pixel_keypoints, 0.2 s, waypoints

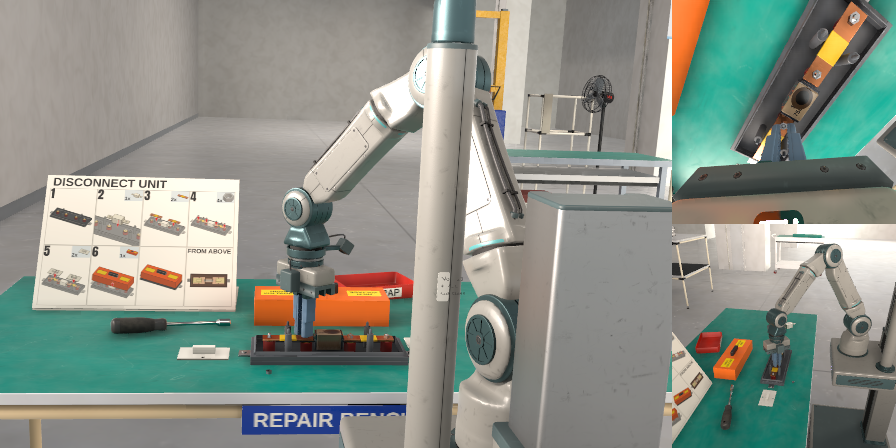R -58 189 1355, -4 98 18, 66 16 -73, 9. Base. Camera 1339, 4 -98 -18

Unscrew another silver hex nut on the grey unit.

R470559498463653494473657503 B500500500
